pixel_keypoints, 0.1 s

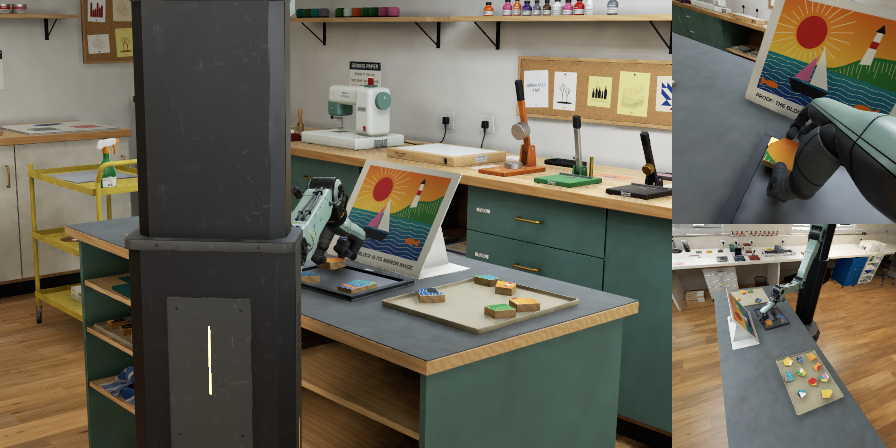R -11 94 2451, -27 85 46, 72 -15 68, 28, tips 22 24 129, 22 89 130, 8 54 76, -13 52 67. Base. Camera 599, 0 -98 -20

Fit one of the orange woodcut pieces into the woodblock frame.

R508496501490558504499554499t500505498i501491497m500500500r500500501
